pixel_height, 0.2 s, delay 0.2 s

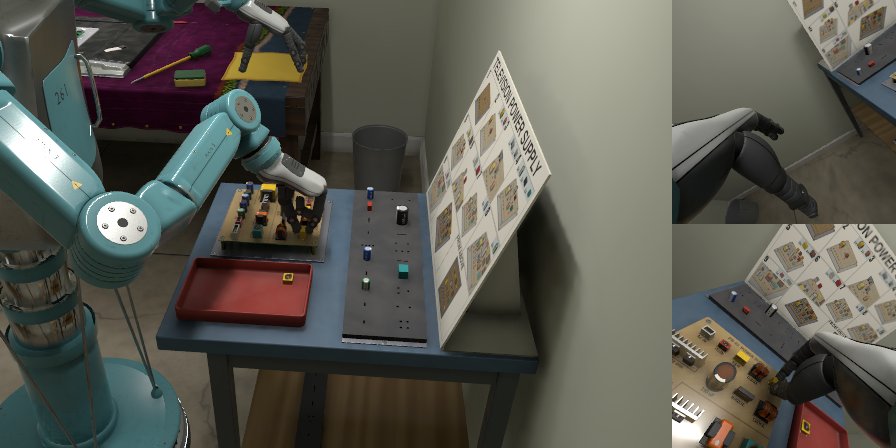R -41 607 889, 0 100 0, 99 0 -12, 0, tips 16 37 124, 16 57 126, 7 45 63. L -122 485 1293, 0 100 0, -99 0 -11, 96, tips 15 12 123, 21 -106 124, 4 -106 125. Base. Camera 654, 1 56 83, 100 -2 0

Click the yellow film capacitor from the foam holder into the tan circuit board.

R302227044t503524489i504475488m500500501 L271065170 B500500500
